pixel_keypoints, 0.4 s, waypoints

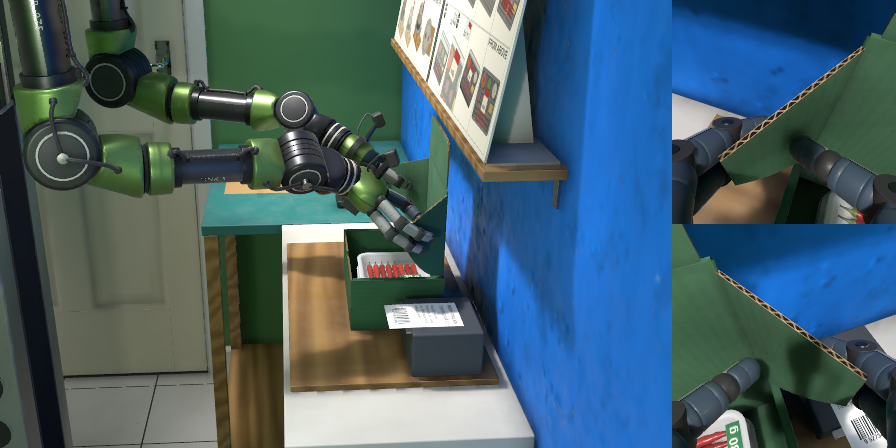R 140 13 1363, 80 60 5, -22 37 -90, 41, tips 0 -25 146, 12 30 147, -12 36 147. L 127 -76 1580, 77 43 47, 33 36 -87, 15, tips 0 12 141, 12 -16 144, -12 -23 145. Base. Camera 724, 0 -92 -38

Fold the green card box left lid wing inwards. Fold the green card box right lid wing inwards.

R519443502580498504577517509t500508500i500500500m500500501 L512394497563443498560438490t500492498i500508499m500513498 B500500500
